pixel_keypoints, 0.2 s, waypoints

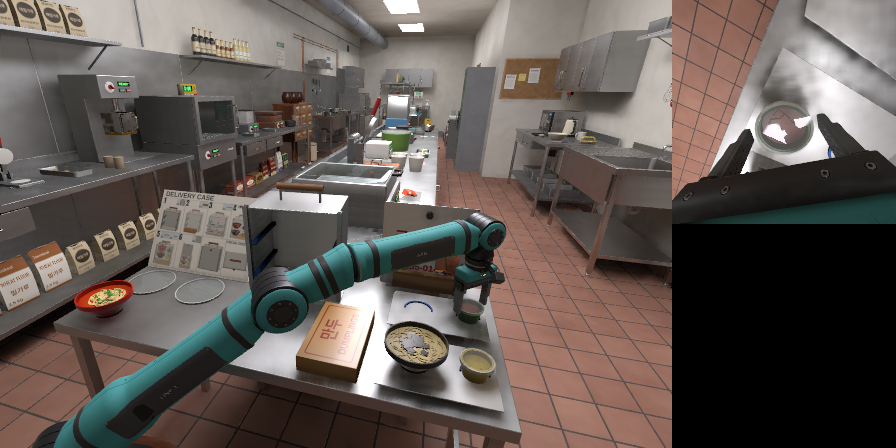R 382 228 975, -1 93 36, -90 15 -41, 88. Base. Camera 634, 1 -93 -36

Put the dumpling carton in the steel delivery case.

R638555492645605493617619491 B500500500
